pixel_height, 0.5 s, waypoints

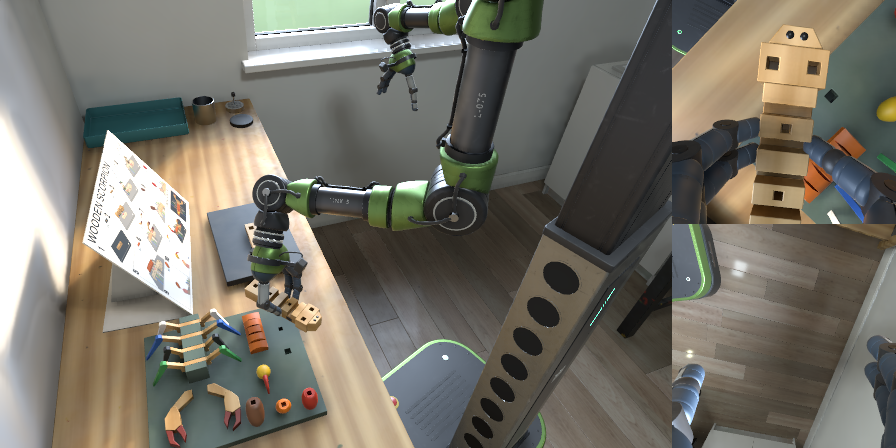R 218 644 1358, 0 100 0, -63 0 77, 126, tips 0 -75 146, 12 74 147, -12 74 147. L -88 761 616, 22 97 -13, -50 0 -86, 32, tips 0 24 144, 12 -25 146, -12 -25 146. Base. Camera 851, 2 66 75, 100 -3 0

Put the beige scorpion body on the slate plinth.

R397097208500500500500 L266263091514395510485t500469485i500527490m500527490 B500500500
